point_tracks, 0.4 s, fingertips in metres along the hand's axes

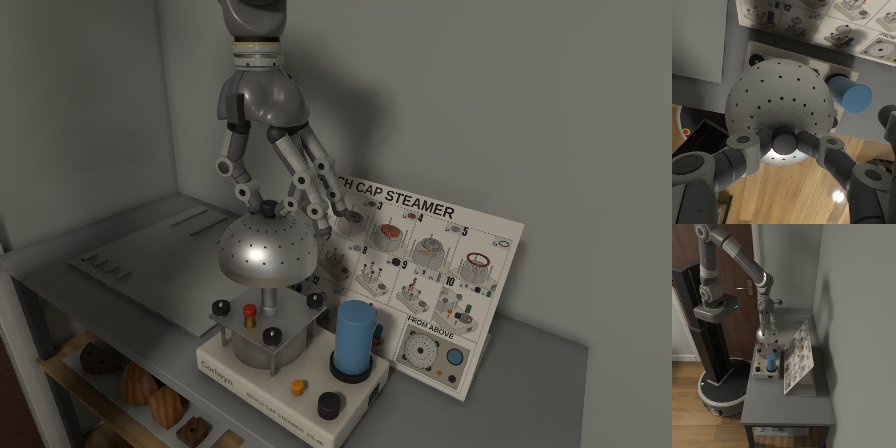R -94 -31 570, -1 90 43, 93 16 -33, 18, tips 0 -22 175, 30 95 176, 0 20 177, -30 95 176. Base. Camera 1342, 7 -89 -45
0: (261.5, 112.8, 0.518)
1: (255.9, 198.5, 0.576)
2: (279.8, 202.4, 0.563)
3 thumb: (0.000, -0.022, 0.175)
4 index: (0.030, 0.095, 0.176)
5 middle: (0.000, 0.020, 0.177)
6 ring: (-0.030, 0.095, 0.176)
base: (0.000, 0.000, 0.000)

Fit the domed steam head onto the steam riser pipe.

0: (261.3, 123.9, 0.523)
1: (260.2, 208.4, 0.579)
2: (274.5, 210.9, 0.572)
3 thumb: (0.000, 0.008, 0.160)
5 middle: (0.000, -0.024, 0.152)
6 ring: (-0.030, 0.094, 0.176)
